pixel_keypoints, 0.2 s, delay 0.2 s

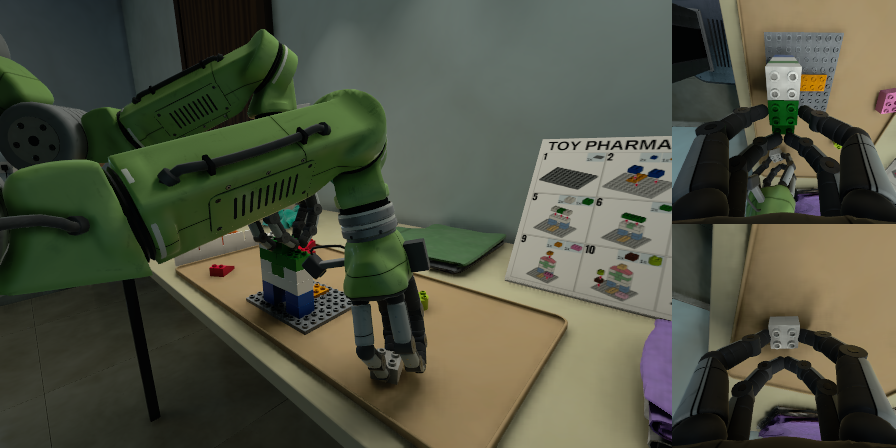R 75 153 373, 25 96 15, 36 -24 90, 25, tips 19 -19 145, 18 21 145, -18 4 146, -18 -4 146. L -69 23 505, 12 98 14, 71 -19 68, 32, tips 18 23 146, 18 -25 146, -18 -9 145, -18 8 146. Base. Camera 1031, -3 -97 -24

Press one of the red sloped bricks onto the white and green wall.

R540548499562708517567685482t500531483i500456473m500456463r500544462 L443378523473486546435501500t500514501i500486501m500474501r500527500 B500500500
